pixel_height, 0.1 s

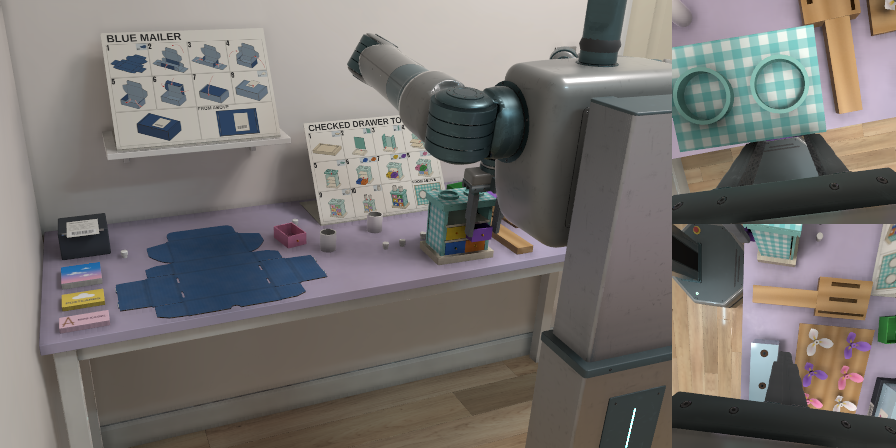R 586 542 1731, 0 100 0, -30 0 95, 0. L 378 668 1534, -3 99 10, 95 0 31, 63. Base. Camera 762, 1 39 92, 100 -1 0

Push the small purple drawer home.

R548158220 L485232091505500502500 B500500500
